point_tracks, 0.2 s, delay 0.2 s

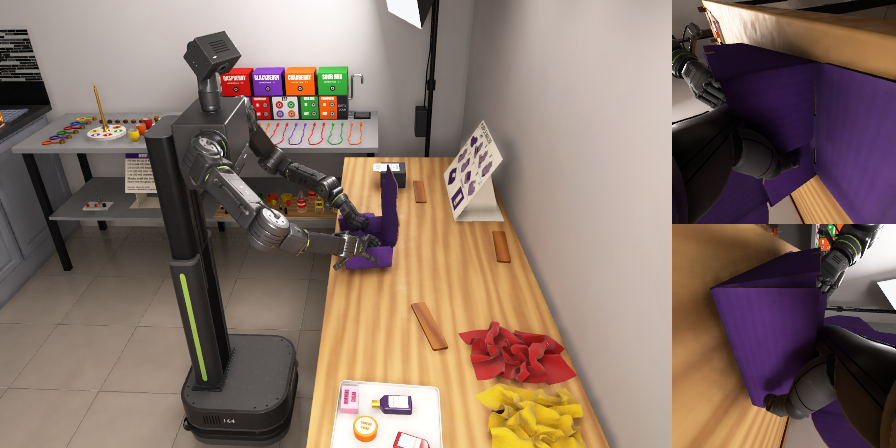R 133 110 1747, 73 51 45, -11 -56 82, 31, tips 12 17 104, 17 61 105, 3 61 105, -10 62 102, -23 64 91. L 108 6 1950, 84 43 32, 3 -63 78, 0, tips 15 -34 104, 19 -46 106, 3 -43 105, -10 -41 101, -23 -40 91. Base. Camera 1037, -3 -86 -51
0: (348.8, 237.7, 1.693)
1: (375.6, 260.3, 1.726)
2: (373.1, 250.9, 1.768)
3: (0.012, 0.017, 0.104)
4: (0.017, 0.061, 0.105)
5: (0.003, 0.061, 0.105)
6: (-0.010, 0.062, 0.102)
7: (-0.023, 0.064, 0.091)
10: (337.0, 210.6, 1.912)
11: (363.8, 223.0, 1.958)
12: (363.9, 226.3, 1.943)
13: (0.015, -0.034, 0.104)
14: (0.019, -0.046, 0.106)
15: (0.003, -0.043, 0.105)
16: (-0.010, -0.041, 0.101)
17: (-0.023, -0.040, 0.091)
base: (0.000, 0.000, 0.000)

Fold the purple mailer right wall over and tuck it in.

0: (350.2, 240.5, 1.698)
1: (376.8, 262.7, 1.732)
2: (374.8, 254.4, 1.769)
3: (0.012, 0.024, 0.104)
4: (0.018, 0.063, 0.105)
5: (0.003, 0.060, 0.105)
6: (-0.010, 0.055, 0.102)
7: (-0.023, 0.056, 0.091)
10: (338.1, 213.6, 1.921)
11: (364.1, 226.6, 1.969)
12: (364.2, 230.0, 1.953)
13: (0.015, -0.055, 0.095)
14: (0.017, -0.033, 0.100)
15: (0.004, -0.037, 0.102)
16: (-0.010, -0.040, 0.101)
